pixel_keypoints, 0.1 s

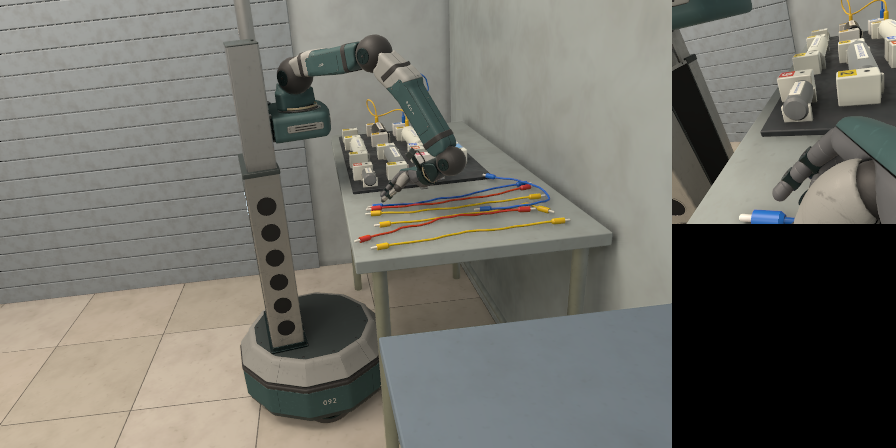R 140 -82 1510, -72 63 27, 4 -36 93, 14, tips 15 26 125, 16 67 126, 6 43 75. Base. Camera 1371, -10 -92 -39

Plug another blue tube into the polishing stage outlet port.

R576417505545460508545456503t500506500i500495500m500500500 B500500500
